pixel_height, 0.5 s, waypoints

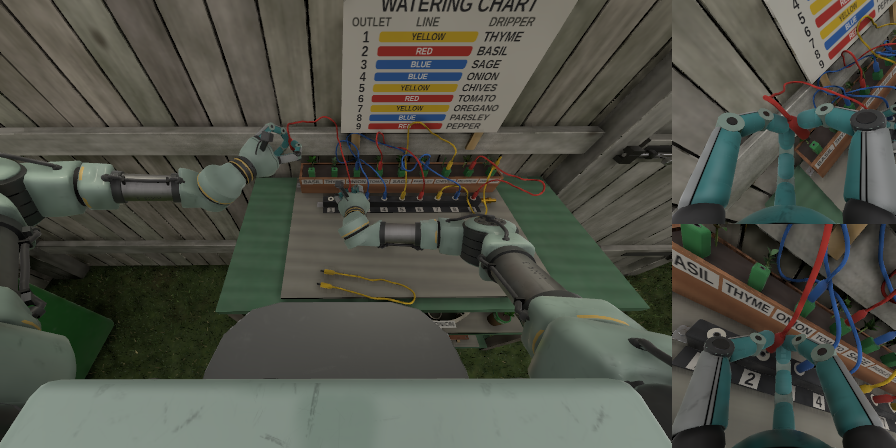R 58 544 549, 2 33 94, 100 -2 -2, 4, tips 0 -20 144, 4 2 147, -5 2 146. L -124 338 536, 52 5 85, 85 6 -52, 7, tips 0 24 130, 5 1 131, -5 0 131. Base. Head 0 53. Camera 632, 0 80 60, 100 0 0

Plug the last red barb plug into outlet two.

R351193075503501501542t500532480i460477454m540478454 L288138295500500500513t500488493i476510475m524510476 B500500500 E500500
